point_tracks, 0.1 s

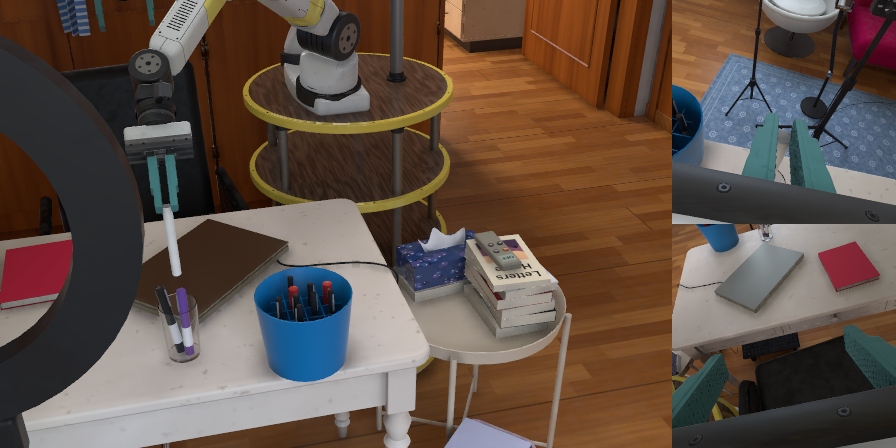R -522 -504 1992, 21 91 -36, -97 16 -17, 110. L -280 -35 1319, 19 88 -43, -98 13 -18, 13. Camera 1651, -3 -87 -49
0: (120.3, -17.3, 2.035)
1: (152.3, 18.0, 2.003)
2: (99.3, 24.3, 1.981)
10: (158.3, 141.3, 1.371)
11: (155.2, 203.3, 1.316)
12: (175.5, 200.9, 1.322)

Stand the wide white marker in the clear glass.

0: (120.4, -17.3, 2.036)
1: (152.2, 18.0, 2.003)
2: (99.3, 24.2, 1.981)
10: (159.2, 146.4, 1.375)
11: (160.2, 207.9, 1.321)
12: (172.4, 206.5, 1.325)
